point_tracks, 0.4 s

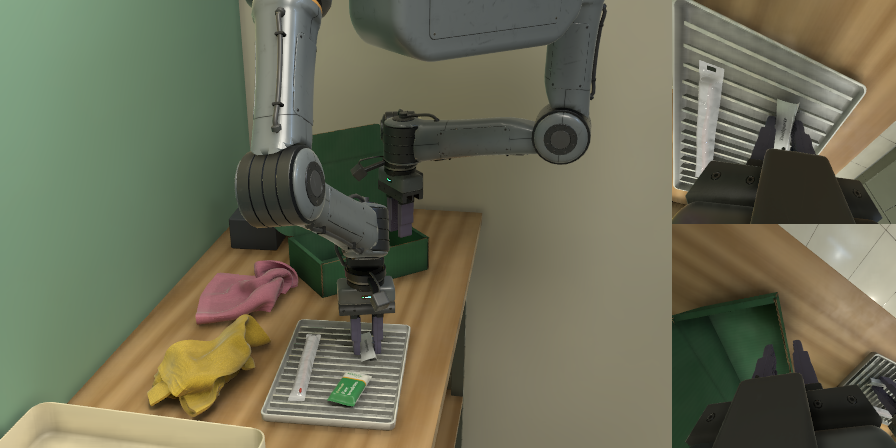R 131 7 1684, 3 92 39, 47 33 -82, 26. L 54 211 1439, 3 92 39, 100 -5 4, 25. Base. Camera 778, -3 -92 -39
0: (399.2, 171.0, 1.637)
1: (393.2, 222.6, 1.703)
2: (405.3, 230.2, 1.664)
10: (364.6, 282.6, 1.392)
11: (378.8, 343.2, 1.440)
12: (353.0, 344.6, 1.438)
base: (0.000, 0.000, 0.000)

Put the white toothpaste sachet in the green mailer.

0: (399.2, 170.9, 1.637)
1: (393.3, 222.5, 1.703)
2: (405.3, 230.2, 1.665)
10: (364.7, 283.3, 1.392)
11: (371.8, 344.1, 1.439)
12: (360.3, 344.8, 1.439)
